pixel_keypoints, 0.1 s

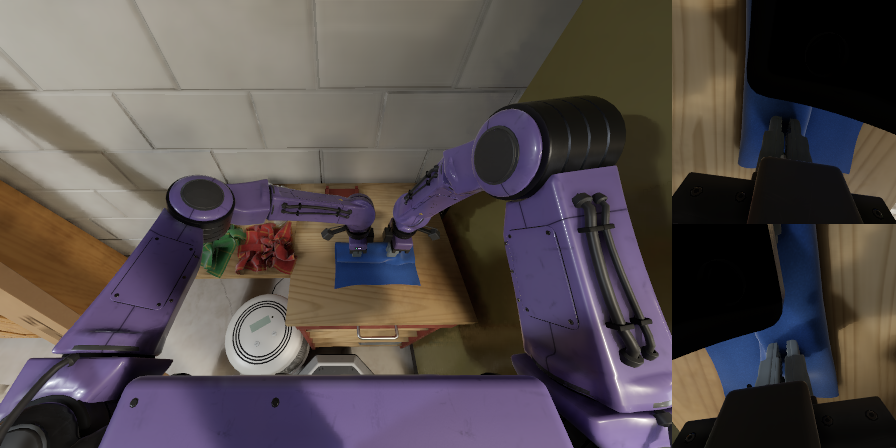R 180 89 730, -5 59 81, 1 -81 59, 8. L 67 89 729, 5 58 81, -1 82 -58, 7. Base. Head 0 54. Camera 1531, 0 -58 -81

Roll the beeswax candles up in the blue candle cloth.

R565512495555551491553536499 L521513495520551491519536499 B500500500 E500499
